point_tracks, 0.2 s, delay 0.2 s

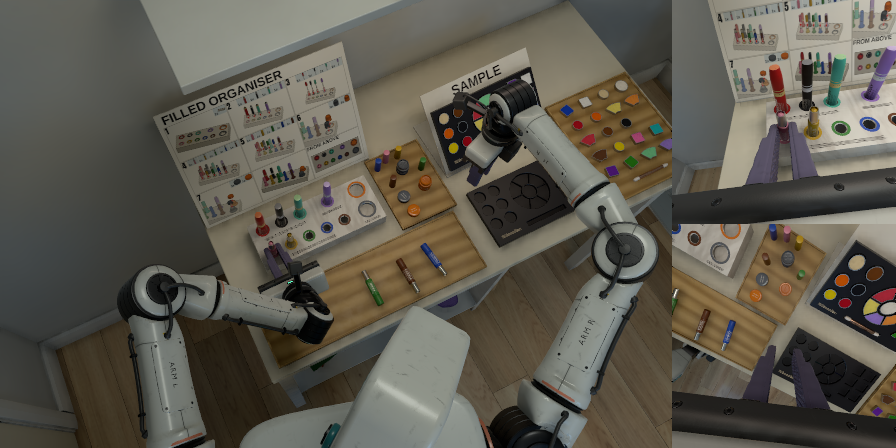R 293 -103 1228, 0 38 93, 68 -68 28, 25. L -134 62 1298, -36 -46 81, 90 -41 16, 15. Base. Camera 1284, -1 -38 -92
0: (491.8, 143.5, 1.117)
1: (471.0, 180.1, 1.222)
2: (484.5, 165.7, 1.234)
10: (289.6, 281.2, 1.200)
11: (280.5, 248.2, 1.301)
12: (265.9, 254.8, 1.295)
base: (0.000, 0.000, 0.000)

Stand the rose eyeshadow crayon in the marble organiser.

0: (491.7, 143.7, 1.117)
1: (471.0, 180.2, 1.222)
2: (484.4, 165.8, 1.234)
10: (289.6, 281.5, 1.202)
11: (283.8, 247.1, 1.304)
12: (262.8, 256.5, 1.296)
